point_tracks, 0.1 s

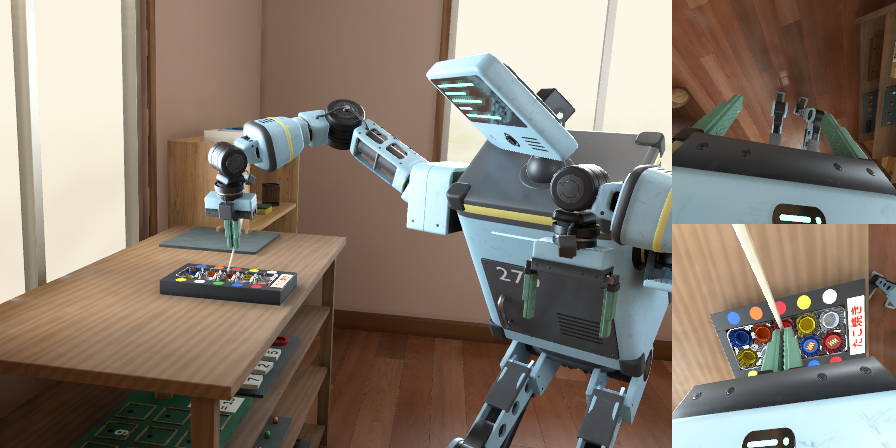R -245 44 1540, 0 92 40, 99 7 -15, 4. L 360 149 1009, -4 98 18, -76 -15 63, 110. Base. Camera 453, 4 -98 -19
0: (229.5, 194.5, 1.492)
1: (228.1, 241.0, 1.542)
2: (237.6, 241.7, 1.538)
10: (573.1, 243.6, 0.987)
11: (525.5, 308.6, 1.050)
12: (607.3, 328.7, 0.968)
base: (0.000, 0.000, 0.000)

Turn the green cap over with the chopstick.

0: (228.7, 194.3, 1.496)
1: (227.5, 240.8, 1.544)
2: (235.5, 241.5, 1.541)
10: (573.4, 243.5, 0.987)
11: (525.7, 308.6, 1.050)
12: (607.6, 328.7, 0.968)
